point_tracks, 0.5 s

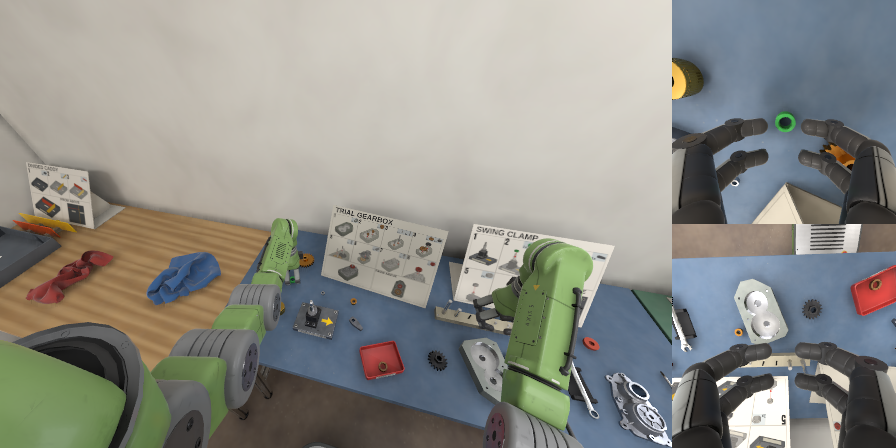R 408 258 614, 0 74 67, -97 -16 18, 22, tips 18 -19 131, 18 19 130, -18 19 130, -18 -19 131. L -170 207 959, 0 73 68, -17 -67 72, 32, tips 19 24 131, 18 -24 131, -18 -24 130, -18 24 130. Base. Camera 834, 0 -74 -67
0: (518.3, 299.0, 0.533)
1: (503.1, 325.6, 0.610)
2: (485.3, 321.7, 0.618)
3: (0.018, -0.019, 0.131)
4: (0.018, 0.019, 0.130)
5: (-0.018, 0.019, 0.130)
6: (-0.018, -0.019, 0.131)
10: (288.6, 255.4, 0.878)
11: (292.3, 269.4, 0.978)
12: (292.8, 280.1, 0.940)
13: (0.019, 0.024, 0.131)
14: (0.018, -0.024, 0.131)
15: (-0.018, -0.024, 0.130)
16: (-0.018, 0.024, 0.130)
base: (0.000, 0.000, 0.000)

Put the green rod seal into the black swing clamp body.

0: (518.4, 299.1, 0.533)
1: (503.3, 325.8, 0.610)
2: (485.4, 321.8, 0.617)
3: (0.018, -0.020, 0.131)
6: (-0.018, -0.019, 0.130)
10: (289.3, 260.4, 0.875)
11: (298.5, 275.8, 0.968)
12: (287.7, 283.3, 0.942)
13: (0.018, 0.024, 0.131)
16: (-0.018, 0.023, 0.130)
